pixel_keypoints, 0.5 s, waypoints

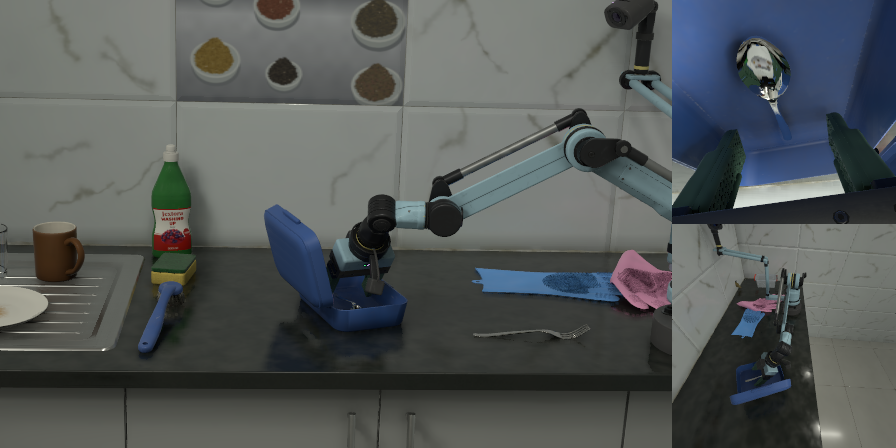R 19 115 1978, -26 61 75, -92 8 -38, 70. Camera 1565, 3 -96 -28

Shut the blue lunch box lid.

R533411474517498463475479455
